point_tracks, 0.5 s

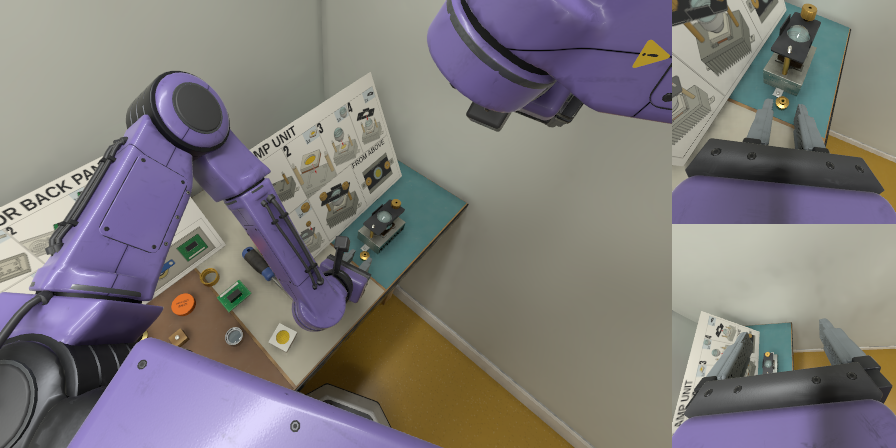R 201 -148 351, 48 -17 86, 79 51 -34, 94. L 52 83 694, 39 -26 88, 87 41 -27, 32. Base. Head 18 56. Camera 674, 0 -56 -83
0: (511.3, 65.6, 0.248)
1: (463.8, 76.9, 0.370)
2: (561.6, 113.5, 0.331)
10: (337.5, 282.1, 0.588)
11: (368.0, 264.6, 0.687)
12: (347.7, 254.7, 0.701)
base: (0.000, 0.000, 0.000)
head: (0.316, 0.976)

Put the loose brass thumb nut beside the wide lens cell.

0: (510.8, 65.6, 0.247)
1: (463.4, 76.9, 0.370)
2: (561.3, 113.5, 0.331)
10: (337.4, 283.0, 0.593)
11: (367.7, 265.5, 0.692)
12: (347.5, 255.6, 0.706)
